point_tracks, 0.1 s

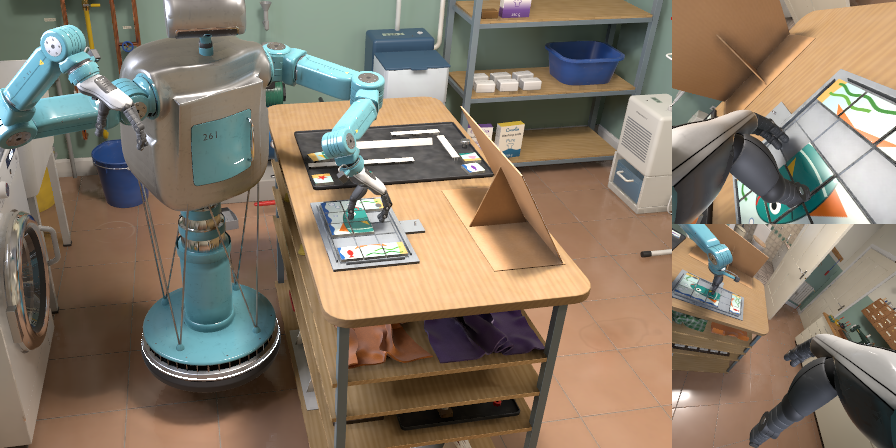R -467 -189 1629, -2 86 52, 90 24 -36, 96, tips 15 -12 123, 21 106 124, 4 106 125. L 81 -22 1986, -16 86 48, -97 -3 -26, 67, tips 15 -6 124, 24 -88 125, 7 -88 125. Base. Camera 1050, 2 -86 -52
0: (112.3, 83.1, 1.567)
1: (98.4, 130.7, 1.649)
2: (141.4, 141.2, 1.608)
3: (0.015, -0.012, 0.123)
4: (0.021, 0.106, 0.124)
5: (0.004, 0.106, 0.125)
10: (373.9, 174.1, 1.928)
11: (349.8, 214.1, 1.975)
12: (381.2, 215.2, 1.998)
13: (0.015, -0.006, 0.124)
14: (0.024, -0.088, 0.125)
15: (0.007, -0.088, 0.125)
base: (0.000, 0.000, 0.000)

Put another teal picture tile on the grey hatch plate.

0: (112.5, 82.9, 1.567)
1: (98.6, 130.5, 1.650)
2: (141.5, 141.0, 1.608)
10: (383.2, 163.7, 1.960)
11: (359.8, 203.5, 2.008)
12: (390.9, 204.2, 2.030)
